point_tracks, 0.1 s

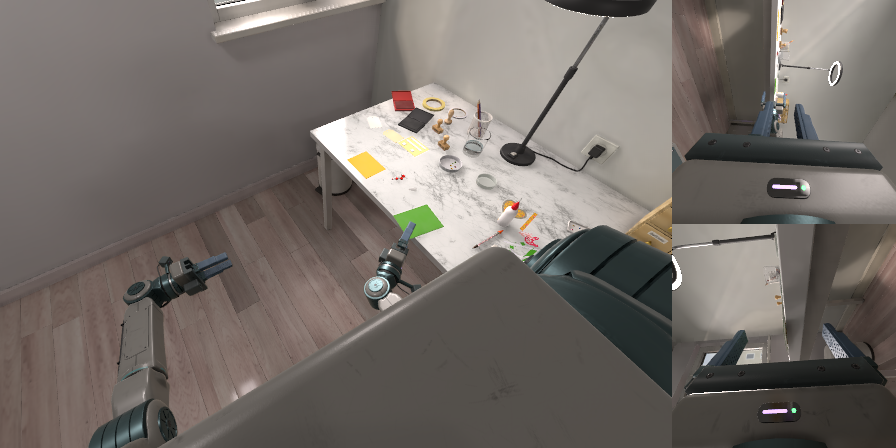R 220 42 884, 50 -70 51, 0 59 81, 110. L -305 102 787, 86 -41 30, 0 -59 -81, 30. Camera 1435, 0 -59 -81
0: (390.8, 266.9, 0.822)
1: (410.7, 224.3, 0.831)
2: (402.2, 247.7, 0.936)
10: (179.4, 280.6, 0.751)
11: (221.2, 255.7, 0.766)
12: (226.9, 264.4, 0.807)

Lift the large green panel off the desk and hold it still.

0: (392.0, 267.2, 0.823)
1: (410.4, 228.6, 0.848)
2: (404.5, 244.7, 0.921)
10: (179.4, 280.5, 0.751)
11: (221.3, 255.6, 0.767)
12: (226.9, 264.4, 0.807)
